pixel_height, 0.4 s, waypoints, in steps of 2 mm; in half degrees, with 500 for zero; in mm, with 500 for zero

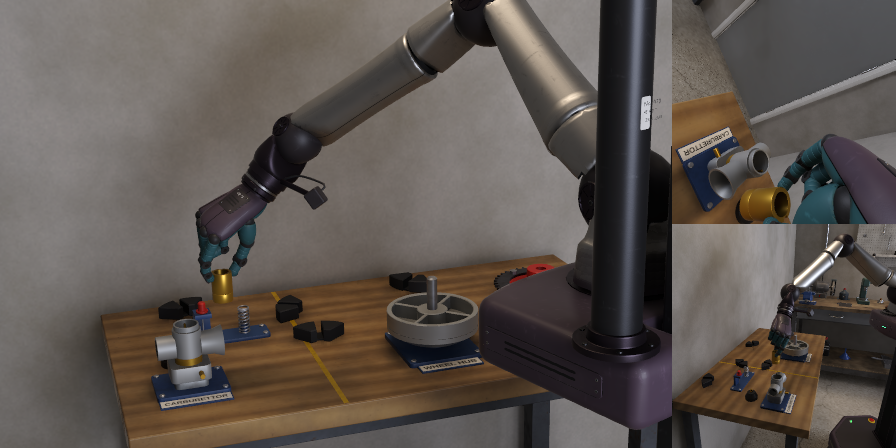R -196 571 1611, -20 94 28, -80 1 -60, 15, tips 16 26 124, 16 68 125, 6 45 63, -10 42 56, -22 41 51. Camera 1563, -1 30 95, 100 4 0

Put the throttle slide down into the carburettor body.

R181282495500483500486t501512497i501488497m500499500r500500500l501499501
